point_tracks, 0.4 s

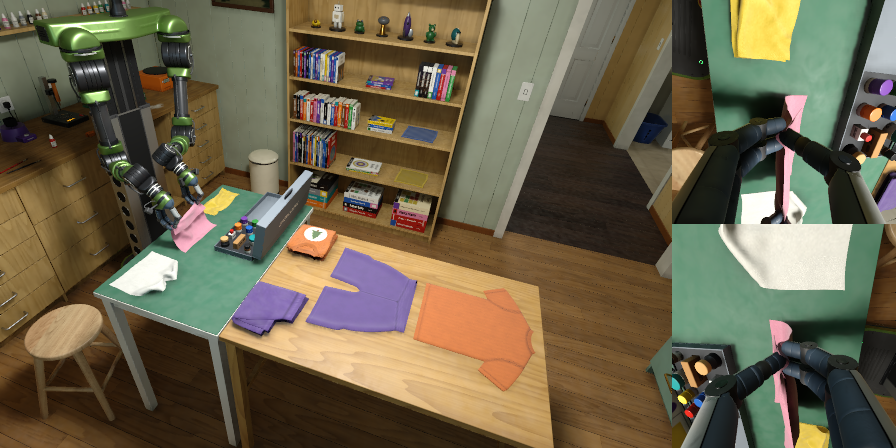R -658 8 1611, 16 84 51, -94 -3 34, 0, tips 0 -6 142, 12 6 144, -12 5 144. L -612 -95 1744, 16 84 52, 93 5 -36, 0, tips 0 4 141, 12 -7 144, -12 -7 144. Base. Camera 1895, 6 -81 -58
0: (160.9, 198.9, 1.550)
1: (174.2, 225.0, 1.608)
2: (170.2, 224.8, 1.614)
3: (0.000, -0.006, 0.142)
4: (0.012, 0.006, 0.144)
5: (-0.012, 0.005, 0.144)
10: (185.7, 176.5, 1.682)
11: (197.1, 201.3, 1.740)
12: (193.5, 201.2, 1.747)
13: (0.000, 0.004, 0.141)
14: (0.012, -0.007, 0.144)
15: (-0.012, -0.007, 0.144)
base: (0.000, 0.000, 0.000)

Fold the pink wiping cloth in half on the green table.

0: (156.6, 203.2, 1.572)
1: (169.8, 228.8, 1.630)
2: (165.9, 228.6, 1.637)
3: (0.000, 0.010, 0.132)
4: (0.012, -0.009, 0.137)
5: (-0.012, -0.009, 0.138)
10: (182.4, 181.3, 1.703)
11: (193.8, 205.7, 1.762)
12: (190.1, 205.5, 1.769)
13: (0.000, -0.011, 0.133)
14: (0.012, 0.005, 0.138)
15: (-0.012, 0.008, 0.137)
